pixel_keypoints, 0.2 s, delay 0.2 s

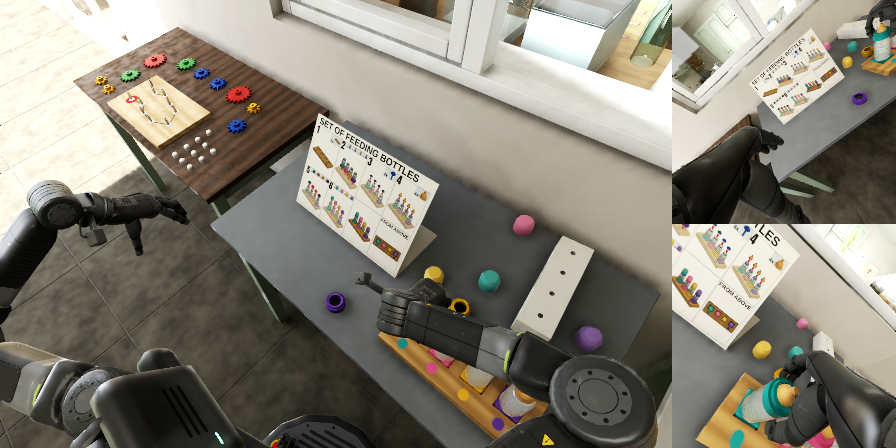R 188 191 866, 10 58 81, 68 -63 37, 61, tips 15 8 124, 24 84 125, 6 84 125, -10 41 59, -22 39 54. L -393 24 873, 11 58 81, -72 60 -34, 96, tips 15 12 123, 21 -106 124, 4 -106 125, -13 -107 122, -28 -104 102. Base. Camera 974, -10 -58 -81

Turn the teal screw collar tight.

R587590499585652489580602509t500501500m500500500r500500506l501500503 L298465500303538500348491500 B500500500
